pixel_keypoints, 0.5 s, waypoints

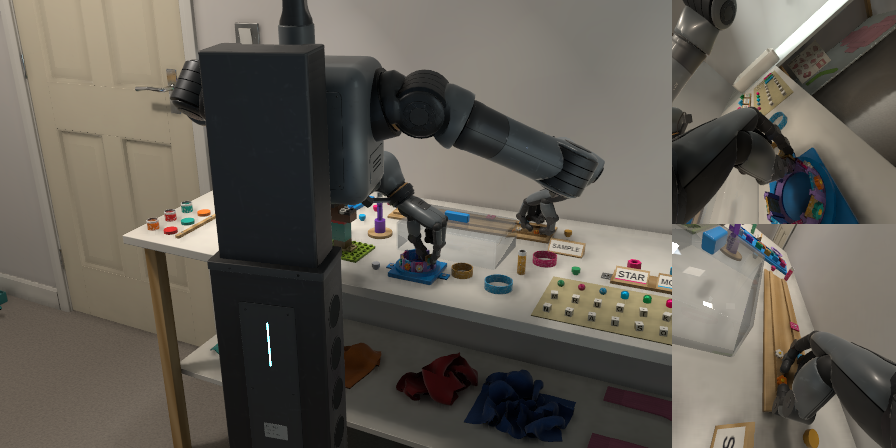R 498 20 1787, 3 92 39, -56 -31 77, 6, tips 17 30 108, 25 62 110, 6 44 75, -13 40 66. L 208 72 1591, 15 94 32, -86 -4 50, 0, tips 16 -36 123, 24 -56 125, 6 -45 63, -14 -43 56. Base. Camera 725, -3 -93 -38

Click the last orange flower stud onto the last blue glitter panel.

R702443500701512502695509498t500501500i500493500m500500500r500500500 L583479503585555502593558500t504490497i499509497m500500500r500500500 B500500500
